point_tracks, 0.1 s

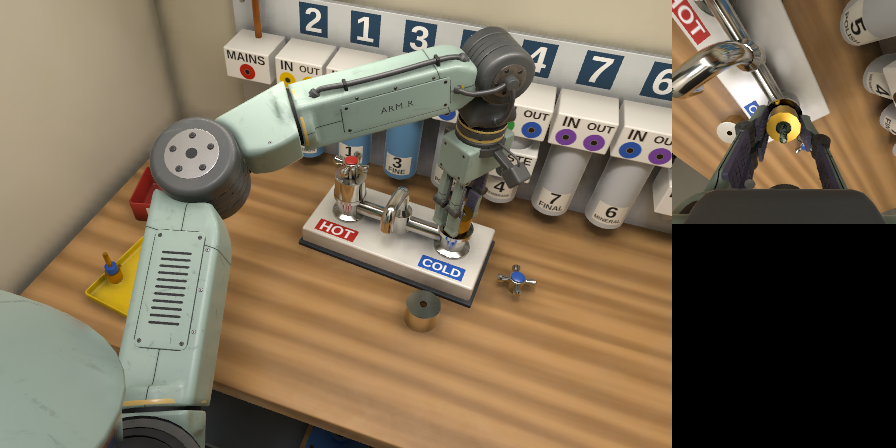R 186 -17 815, -1 69 72, 82 -40 40, 39. Camera 689, 1 -69 -72
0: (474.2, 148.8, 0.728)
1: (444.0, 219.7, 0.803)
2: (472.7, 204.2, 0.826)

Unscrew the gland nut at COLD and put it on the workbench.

0: (473.5, 149.6, 0.728)
1: (453.0, 215.1, 0.811)
2: (462.9, 210.0, 0.819)
